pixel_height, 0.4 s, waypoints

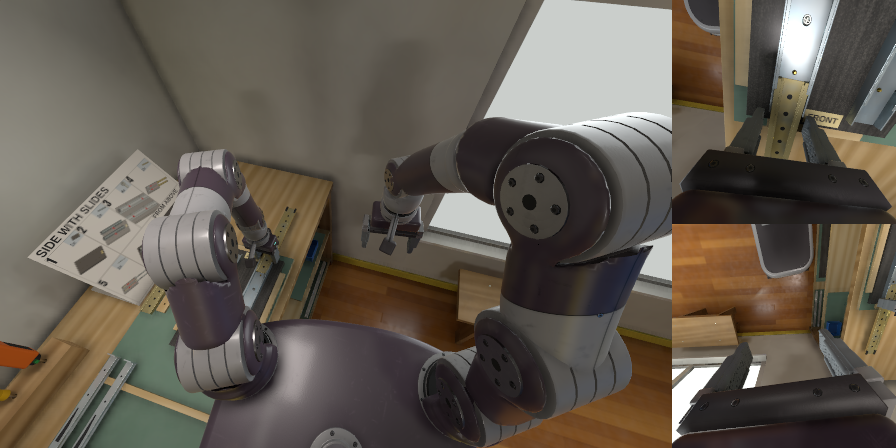R 120 556 318, 0 100 0, -99 0 15, 94. L -232 830 424, 0 100 1, -96 0 27, 54. Base. Camera 888, 0 83 56, 100 0 0

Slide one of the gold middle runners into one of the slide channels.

R386242332 L267250070500500500500 B500500500
